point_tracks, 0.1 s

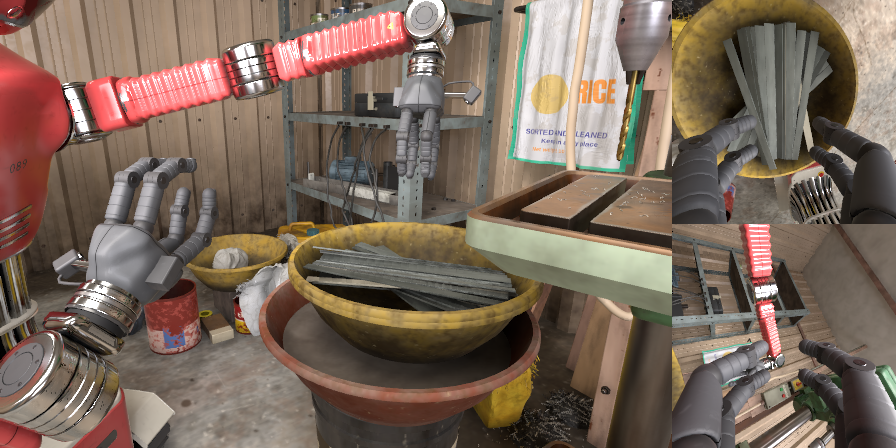R -176 -47 496, 25 -77 58, -23 -63 -74, 31, tips 19 -24 147, 18 24 146, -18 24 146, -18 -24 147. L 136 -91 717, -7 99 8, -32 5 -94, 59, tips 18 38 147, 18 -37 147, -18 -38 147, -18 38 146. Camera 795, -1 -96 -29
0: (128.6, 269.3, 0.426)
1: (193.9, 197.6, 0.515)
2: (172.2, 166.5, 0.477)
3: (0.019, -0.024, 0.147)
4: (0.018, 0.024, 0.146)
5: (-0.018, 0.024, 0.146)
6: (-0.018, -0.024, 0.147)
10: (422.3, 95.7, 0.707)
11: (412.7, 166.9, 0.679)
12: (419.5, 170.1, 0.754)
13: (0.018, 0.038, 0.147)
14: (0.018, -0.037, 0.147)
15: (-0.018, -0.038, 0.147)
16: (-0.018, 0.038, 0.146)

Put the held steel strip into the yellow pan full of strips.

3: (0.019, -0.024, 0.146)
5: (-0.018, 0.023, 0.146)
6: (-0.018, -0.024, 0.146)
10: (422.7, 96.8, 0.707)
11: (413.2, 168.0, 0.679)
12: (420.0, 171.1, 0.754)
